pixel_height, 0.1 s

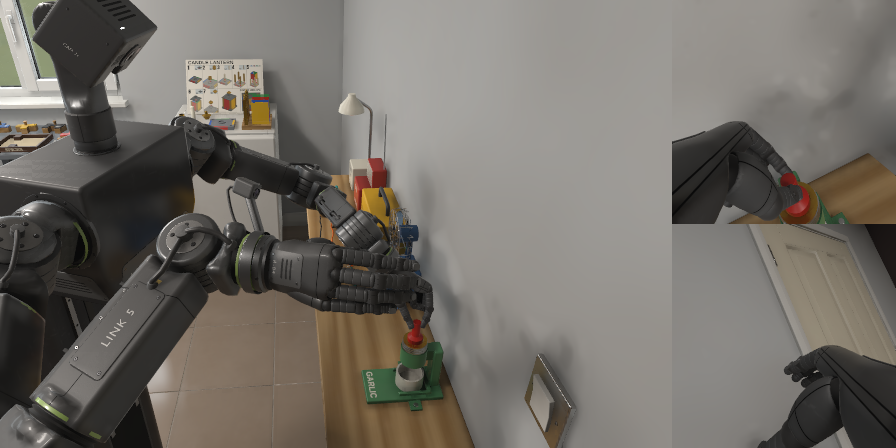R 54 290 422, 92 24 32, 39 -38 -84, 81, tips 13 -10 103, 18 89 104, 3 90 105, -11 90 102, -24 88 86. L 160 622 705, 8 90 -42, -100 5 -9, 2, tips 14 -29 104, 13 -50 105, 6 -37 53, -9 -36 47, -18 -35 43. Base. Camera 791, 1 50 87, 100 -1 0

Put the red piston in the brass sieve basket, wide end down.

R383262500 L415330149500500500498t503472486i506528484m500500500r500500500l500500500 B500500500
